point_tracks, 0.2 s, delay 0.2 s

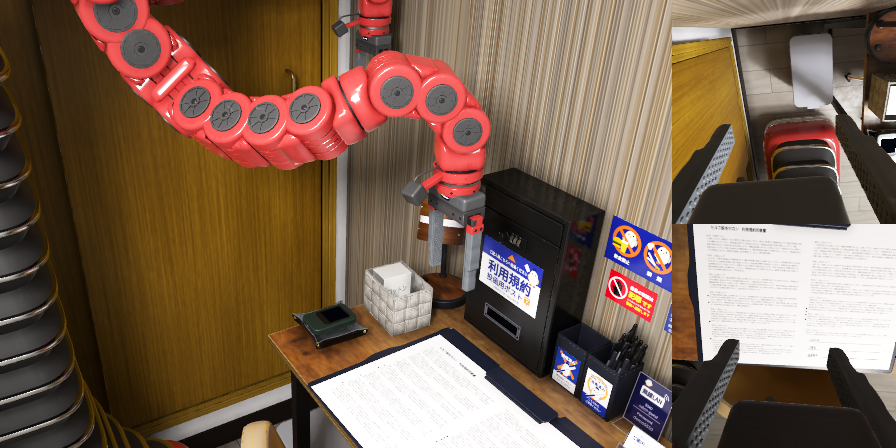R 174 69 1001, 3 88 47, 50 40 -77, 69. L 78 -281 1464, -1 89 46, 50 40 -77, 80. Camera 810, 1 -89 -46
0: (455.3, 197.1, 0.945)
1: (432.5, 256.0, 1.036)
2: (469.8, 282.7, 0.967)
10: (372.5, 40.0, 1.409)
11: (383.1, 101.3, 1.426)
12: (358.4, 89.6, 1.502)

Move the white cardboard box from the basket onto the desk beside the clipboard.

0: (427.2, 199.5, 1.058)
1: (416.4, 251.0, 1.151)
2: (444.3, 272.5, 1.089)
10: (372.3, 40.0, 1.409)
11: (383.0, 101.2, 1.426)
12: (358.3, 89.6, 1.502)
